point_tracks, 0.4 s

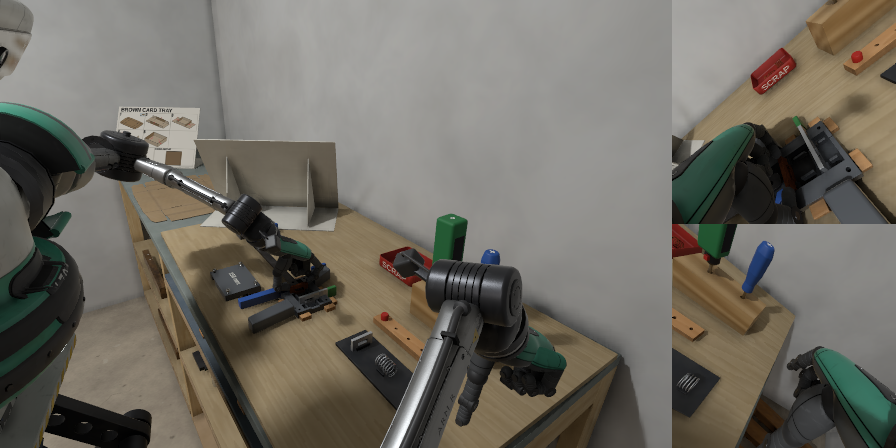R 197 209 478, -1 91 40, 84 -21 49, 71, tips 15 -12 123, 15 105 124, 7 43 75, -9 40 66, -21 39 59. L -85 143 869, 0 92 40, -85 22 -49, 24, tips 16 -20 106, 16 -74 107, 7 -44 67, -10 -40 59, -21 -40 54. Base. Camera 508, 0 -92 -40
0: (514.2, 312.7, 0.430)
1: (470.4, 409.3, 0.456)
2: (517.9, 377.8, 0.500)
3: (0.015, -0.012, 0.123)
4: (0.015, 0.105, 0.124)
5: (0.007, 0.043, 0.075)
6: (-0.009, 0.040, 0.066)
7: (-0.021, 0.039, 0.059)
10: (294.8, 238.5, 0.821)
11: (288.2, 289.7, 0.858)
12: (305.9, 283.8, 0.880)
13: (0.016, -0.020, 0.106)
14: (0.016, -0.074, 0.107)
15: (0.007, -0.044, 0.067)
16: (-0.010, -0.040, 0.059)
17: (-0.021, -0.040, 0.054)
base: (0.000, 0.000, 0.000)

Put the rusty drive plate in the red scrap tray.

0: (514.3, 312.7, 0.430)
1: (470.5, 409.2, 0.456)
2: (517.9, 377.8, 0.501)
10: (294.8, 237.3, 0.820)
11: (291.2, 287.7, 0.861)
12: (303.1, 283.8, 0.875)
13: (0.016, -0.023, 0.106)
14: (0.017, -0.071, 0.107)
15: (0.007, -0.045, 0.064)
16: (-0.010, -0.041, 0.058)
17: (-0.021, -0.041, 0.053)
